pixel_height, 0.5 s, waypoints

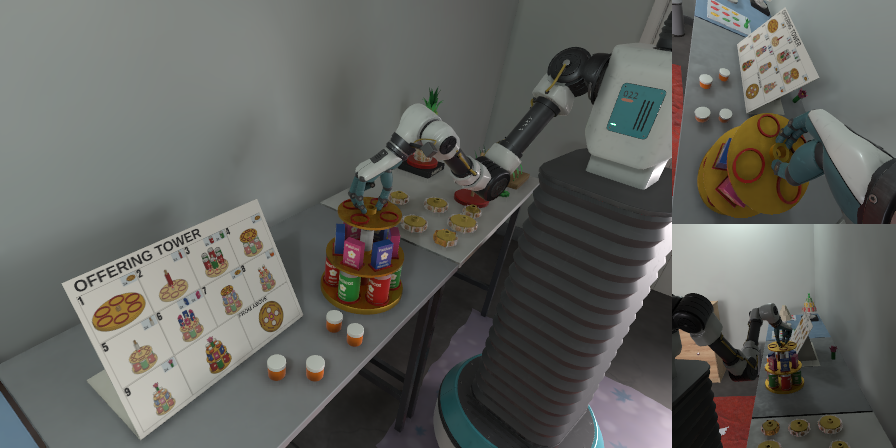R 113 477 912, 1 100 -2, -97 1 -24, 23, tips 15 27 124, 24 66 125, 6 66 125, -11 42 56, -22 42 51. Base. Camera 721, 3 50 86, 100 -6 0

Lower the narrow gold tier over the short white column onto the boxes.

R369210231500500500485t502521493i498488496m500491497r500500500l500500500 B500500500
